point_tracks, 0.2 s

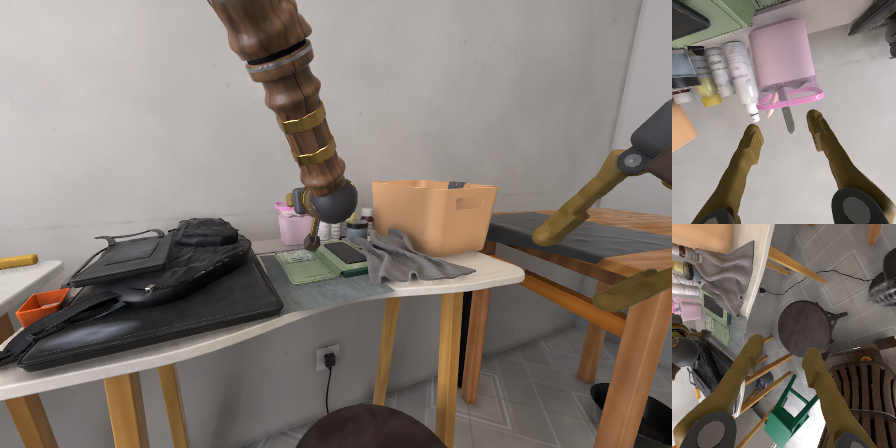R 214 31 233, -22 67 71, 31 74 -60, 50. L -65 -56 605, -29 -10 95, -95 13 -28, 56. Camera 204, -1 -98 -22
0: (775.5, 131.5, 0.148)
1: (552.4, 228.5, 0.254)
2: (622.9, 295.5, 0.212)
10: (318.5, 198.3, 0.491)
11: (288.8, 199.5, 0.595)
12: (322.4, 196.0, 0.616)

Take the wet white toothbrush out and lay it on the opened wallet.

0: (775.9, 131.9, 0.148)
1: (552.5, 228.8, 0.254)
2: (623.1, 295.8, 0.212)
10: (311.2, 208.0, 0.505)
11: (285.1, 200.1, 0.609)
12: (318.3, 195.8, 0.626)
